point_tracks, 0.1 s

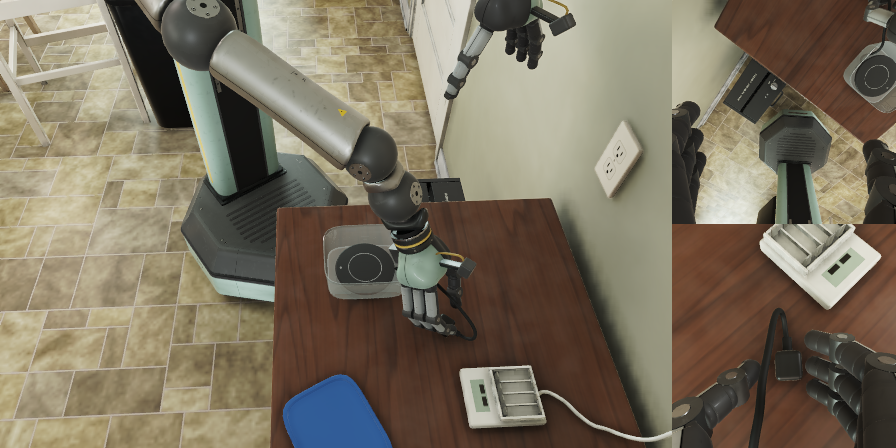R 180 143 845, 41 79 46, -62 61 -50, 35, tips 0 -28 145, 23 25 147, 0 25 146, -23 25 146. L 232 -233 781, 0 60 80, -81 47 -35, 126, tips 0 76 145, 23 -74 147, 0 -74 147, -23 -74 147. Camera 813, 0 -60 -80
0: (420.4, 254.7, 0.790)
1: (453.5, 299.0, 0.859)
2: (436.3, 322.5, 0.831)
3: (0.000, -0.028, 0.145)
4: (0.023, 0.025, 0.147)
5: (0.000, 0.025, 0.146)
6: (-0.023, 0.025, 0.146)
10: (509.7, -6.7, 0.685)
11: (452.9, 87.3, 0.756)
12: (521.3, 51.6, 0.807)
13: (0.000, 0.076, 0.145)
14: (0.023, -0.074, 0.147)
15: (0.000, -0.074, 0.147)
16: (-0.023, -0.074, 0.147)

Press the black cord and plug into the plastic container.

0: (421.1, 260.0, 0.800)
1: (450.1, 307.7, 0.864)
2: (439.6, 322.0, 0.847)
3: (0.000, -0.016, 0.145)
4: (0.023, 0.014, 0.147)
5: (0.000, 0.013, 0.146)
6: (-0.023, 0.013, 0.146)
10: (509.7, -6.7, 0.685)
11: (453.0, 87.3, 0.756)
12: (521.3, 51.6, 0.807)
